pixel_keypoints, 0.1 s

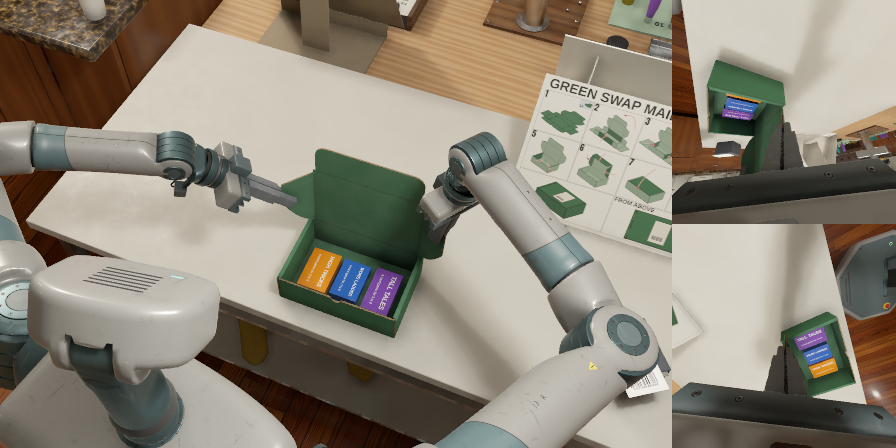R 187 19 1343, -11 45 88, -83 44 -33, 2. L -95 -50 1439, 73 27 63, -21 -78 59, 2. Base. Camera 1299, -1 -58 -82

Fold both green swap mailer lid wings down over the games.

R610473496600515497592519499 L405450490452464495454472498 B500500500
